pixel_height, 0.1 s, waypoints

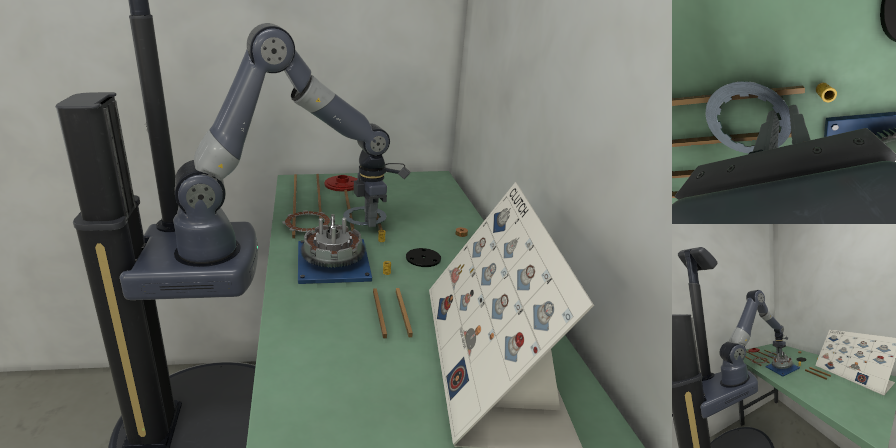R 91 620 1286, -1 100 -1, 25 -1 -97, 18. Base. Camera 653, 0 44 90, 100 0 0

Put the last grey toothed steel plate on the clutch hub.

R370199093501482500488 B500501500
